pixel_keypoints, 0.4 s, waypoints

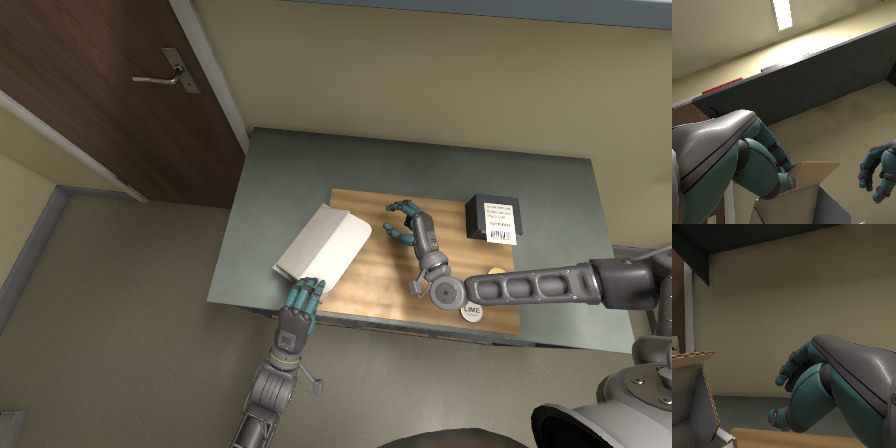R 136 -15 723, -61 -32 72, 23 -95 -23, 29, tips 15 25 125, 23 69 126, 7 69 125, -10 40 66. L -36 130 609, 38 -73 56, 0 61 79, 0, tips 15 -37 124, 21 -51 125, 4 -50 126, -13 -47 122. Base. Camera 815, 0 -37 -93

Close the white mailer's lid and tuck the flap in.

R594514500550505501556473499t500500500i500501499m499501499r500500500 L440660465473584473471574467t502484494i499509496m501505497r501502499 B500500500
